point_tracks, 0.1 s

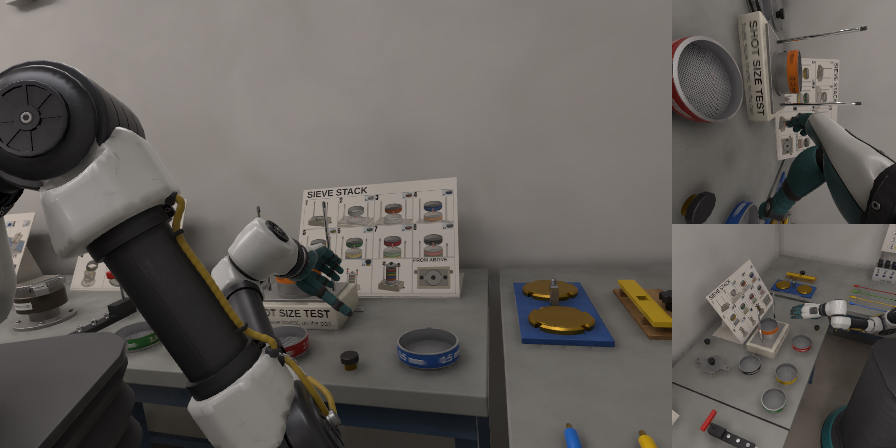R 7 132 805, 75 58 32, -20 -26 94, 96, tips 15 -20 118, 22 114 119, 4 115 121, -13 115 117, -27 109 99. Base. Camera 367, -11 -98 -17
0: (287.5, 258.9, 0.767)
1: (345.7, 308.7, 0.751)
2: (332.4, 282.6, 0.860)
3: (0.015, -0.020, 0.118)
4: (0.022, 0.114, 0.119)
5: (0.004, 0.115, 0.121)
6: (-0.013, 0.115, 0.117)
7: (-0.027, 0.109, 0.099)
base: (0.000, 0.000, 0.000)

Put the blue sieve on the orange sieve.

0: (300.5, 263.2, 0.765)
1: (356.2, 316.5, 0.734)
2: (351.1, 287.4, 0.845)
5: (0.004, 0.114, 0.120)
7: (-0.028, 0.112, 0.097)
